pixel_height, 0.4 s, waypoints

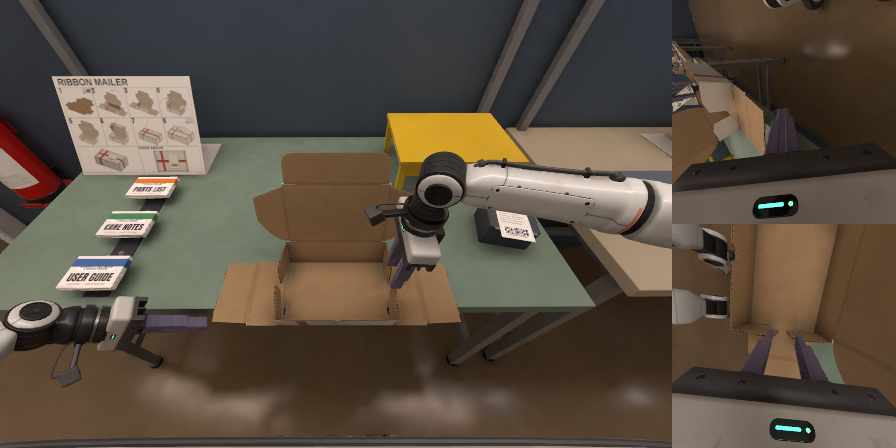R 126 492 280, -8 100 1, 0 -1 100, 42. L -308 596 207, 72 65 23, -62 76 -20, 0. Base. Head 0 50. Camera 578, 0 76 65, 100 0 0

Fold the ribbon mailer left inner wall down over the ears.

R393274078499500499501 L213320000500500500500 B500500500 E500500
